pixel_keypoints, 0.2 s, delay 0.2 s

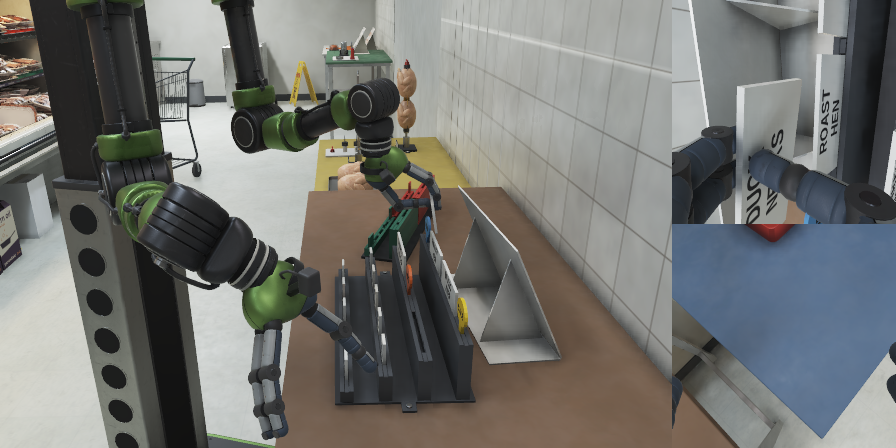R -15 184 649, 44 90 -8, -69 28 -67, 126, tips 0 -75 146, 12 74 147, -12 74 147. L 174 -32 1152, 69 69 22, -71 61 34, 0, tips 0 -11 134, 12 -23 150, -12 -23 150. Base. Camera 622, -2 -93 -37

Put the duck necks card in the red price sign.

R440599500529703500436794500 L551385596583450593592440592t500496498i500506498m500505499 B500500500
